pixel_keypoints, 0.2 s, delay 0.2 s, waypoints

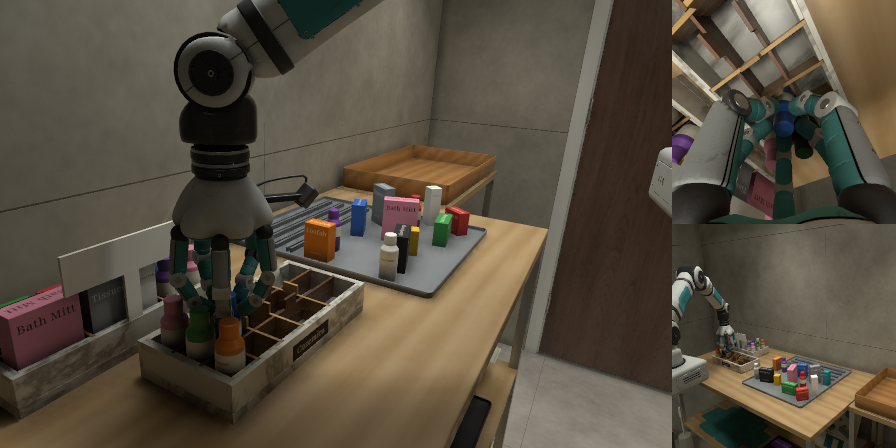R -126 89 541, -4 94 33, -46 27 -84, 26, tips 0 -21 146, 20 -6 147, 12 17 147, -12 17 146, -20 -6 147. Base. Camera 354, 5 -95 -32

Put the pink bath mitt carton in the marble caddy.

R386437487406575499372605475t500492500i507497500m505506500r495506500l493497500 B500500500
